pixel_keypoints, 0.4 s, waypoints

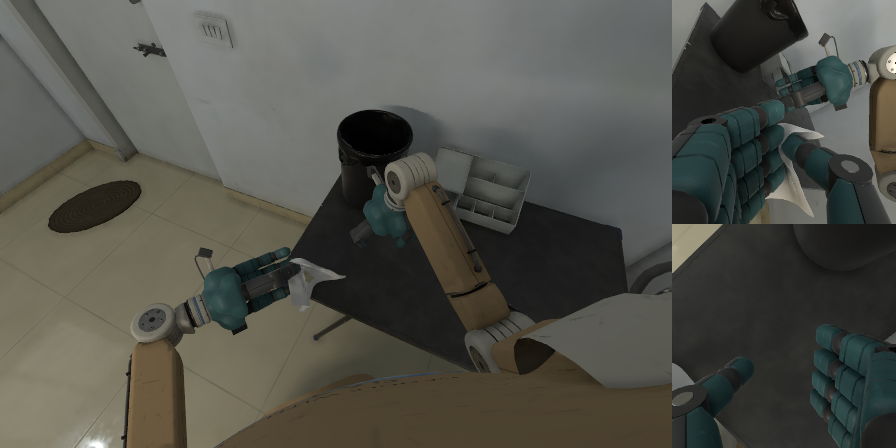R 115 26 782, -8 43 90, 91 -34 25, 69, tips 0 -49 180, 43 46 184, 14 46 184, -14 46 184, -43 46 184. L -109 107 666, 83 -33 44, 41 -18 -90, 0, tips 0 11 180, 43 -10 184, 14 -10 184, -14 -10 184, -43 -10 183. Camera 1498, 0 -59 -81

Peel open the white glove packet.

R553482500526523499557503501t500500500i500500500m500500500r500500500l500500500 L399602499453566499450569499t500474485i500512495m500512495r500512495l500512495
